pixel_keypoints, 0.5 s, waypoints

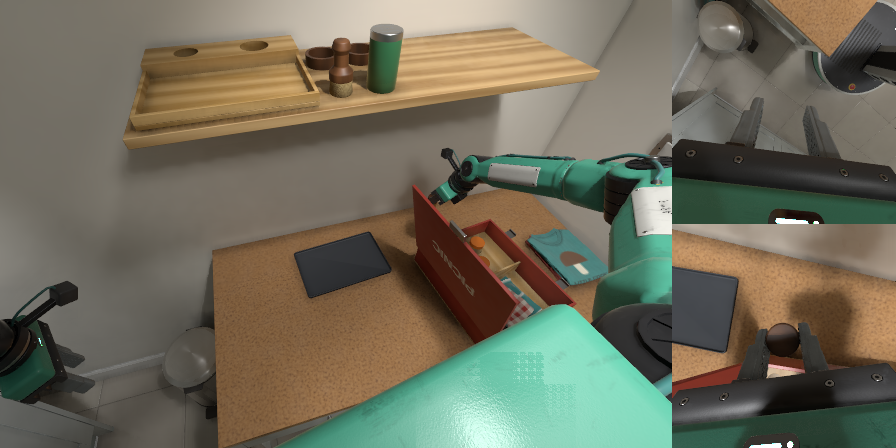R 308 -75 999, -30 31 90, 77 -48 43, 31. L -422 244 515, 9 60 79, 70 53 -48, 44. Base. Head -24 48. Camera 916, 0 -67 -75

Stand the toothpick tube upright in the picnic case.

R635471482605510462606495467 L178690500249740502238700498 B500500500 E500501
